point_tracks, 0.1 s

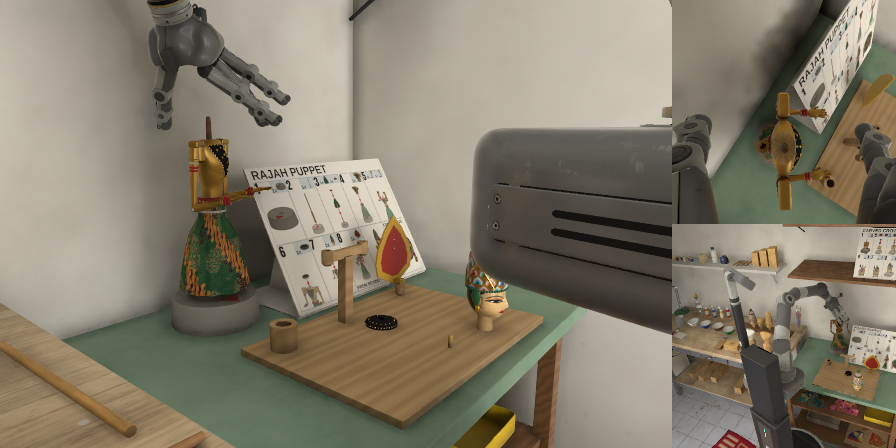R -215 -184 883, 14 70 70, 98 1 -21, 152, tips 0 -91 176, 30 125 157, 0 90 178, -30 124 157. Base. Camera 347, 0 -98 -19
0: (185.9, 50.7, 0.799)
1: (164.5, 117.7, 0.901)
2: (257.4, 114.3, 0.865)
3: (0.000, -0.091, 0.176)
4: (0.030, 0.125, 0.157)
5: (0.000, 0.090, 0.178)
6: (-0.030, 0.124, 0.157)
base: (0.000, 0.000, 0.000)

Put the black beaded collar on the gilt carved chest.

0: (189.7, 48.8, 0.802)
1: (170.0, 115.7, 0.903)
2: (258.0, 112.4, 0.869)
3: (0.000, -0.083, 0.176)
5: (0.000, 0.080, 0.178)
